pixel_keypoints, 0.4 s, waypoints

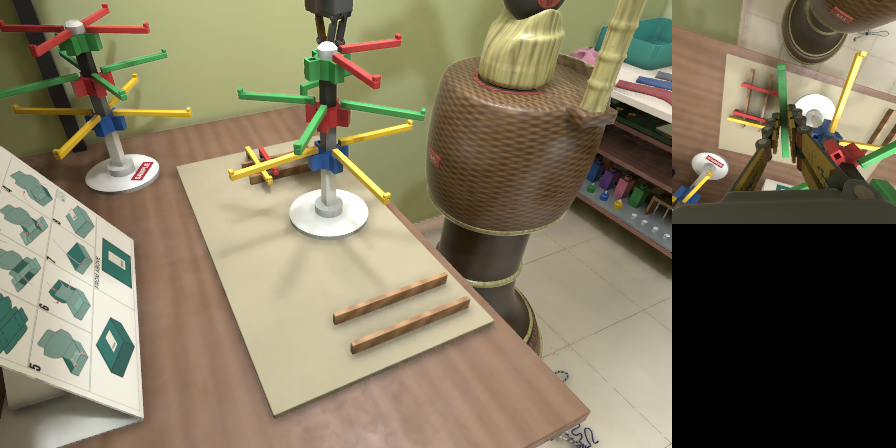R -16 -322 977, -1 78 62, 69 46 -56, 11. Base. Camera 634, 0 -78 -62

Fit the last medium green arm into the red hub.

R506155444500251442510252455
